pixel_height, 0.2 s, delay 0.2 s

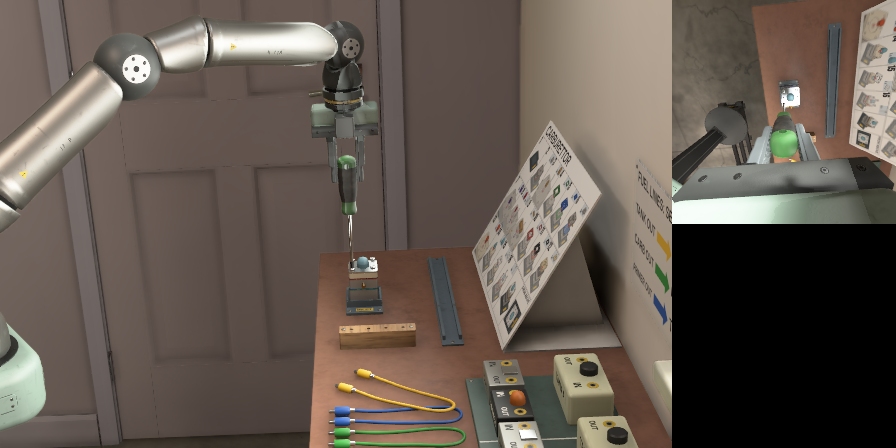R -11 596 1817, 0 100 0, 100 0 -1, 32. Base. Camera 845, -2 35 94, 100 5 0

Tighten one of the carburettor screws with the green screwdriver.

R346169256500445500494 B500500500
